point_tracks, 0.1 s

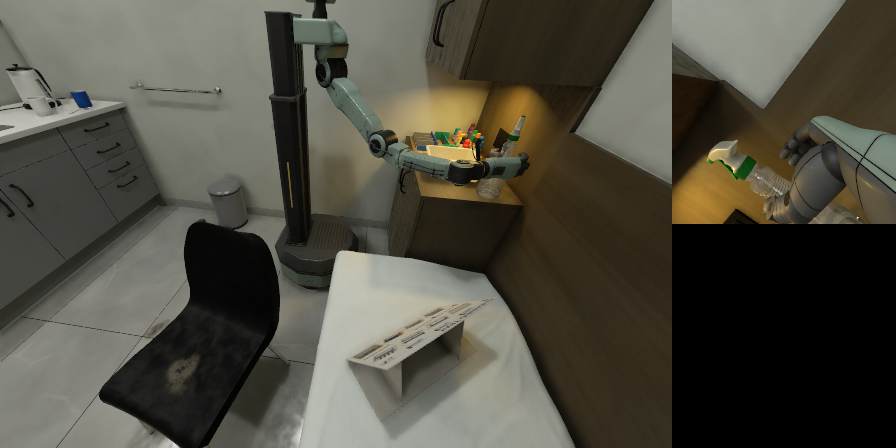R 653 -264 937, 54 -51 67, 84 35 -41, 61, tips 20 16 149, 27 96 150, 5 96 150, -16 97 145. Base. Camera 1375, 3 -78 -62
0: (504.6, 164.5, 0.856)
1: (495.1, 151.0, 0.954)
2: (519.3, 156.1, 0.921)
3: (0.020, 0.016, 0.149)
4: (0.027, 0.096, 0.150)
5: (0.005, 0.096, 0.150)
6: (-0.016, 0.097, 0.145)
base: (0.000, 0.000, 0.000)

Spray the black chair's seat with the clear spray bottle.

0: (504.9, 162.5, 0.870)
1: (496.8, 149.6, 0.966)
2: (518.1, 154.1, 0.936)
3: (0.020, 0.021, 0.149)
4: (0.027, 0.091, 0.150)
5: (0.005, 0.091, 0.150)
6: (-0.016, 0.092, 0.145)
